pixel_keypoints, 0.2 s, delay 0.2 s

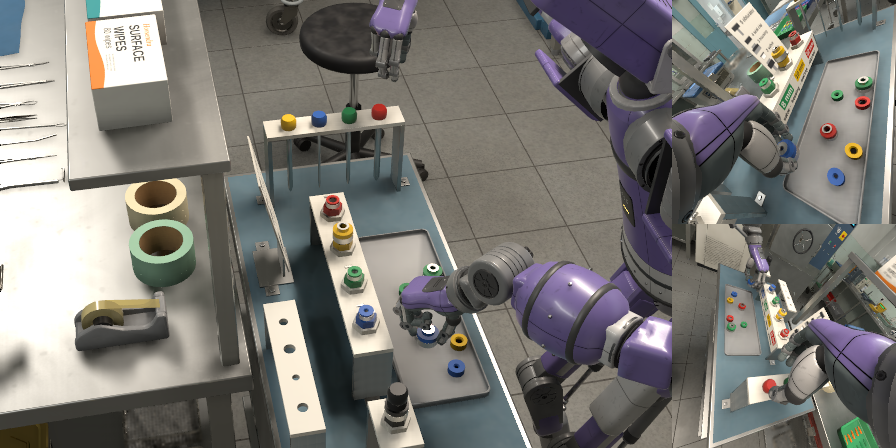R 104 -277 1774, -1 73 68, -39 62 -68, 41, tips 15 19 125, 23 75 126, 7 75 125, -10 40 66. L 139 161 1541, -1 73 68, 84 38 -40, 26, tips 15 -25 125, 24 -65 126, 6 -67 125, -10 -40 59. Base. Camera 1268, 1 -74 -68

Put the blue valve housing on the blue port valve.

R562170500563249499553274501t500500500i500500500m500499500r500500500 L580543483585628491565631477t501487497i499505498m500506498r500499498
